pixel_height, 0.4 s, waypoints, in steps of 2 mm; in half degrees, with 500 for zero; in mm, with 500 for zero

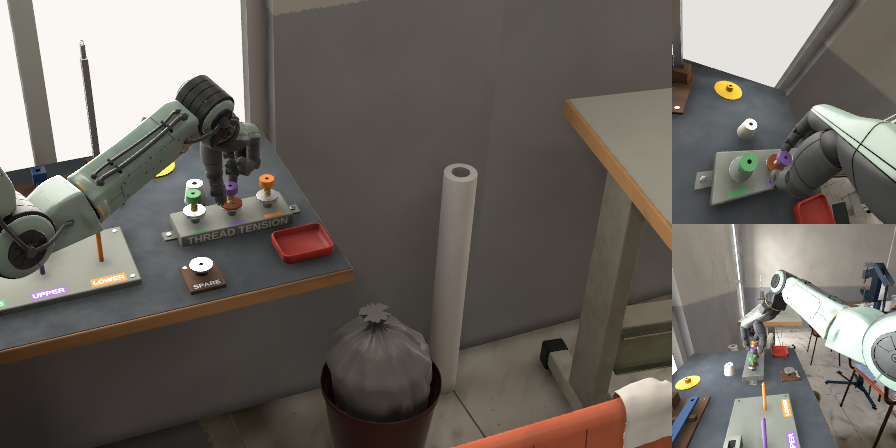R -169 1054 1565, 0 100 1, 26 -1 97, 19, tips 20 31 148, 19 85 151, 8 52 89, -13 48 80. Camera 1916, 1 58 81, 100 -1 0

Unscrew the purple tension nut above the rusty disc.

R238181431499500499498t501500500i501495499m500499499r500500499
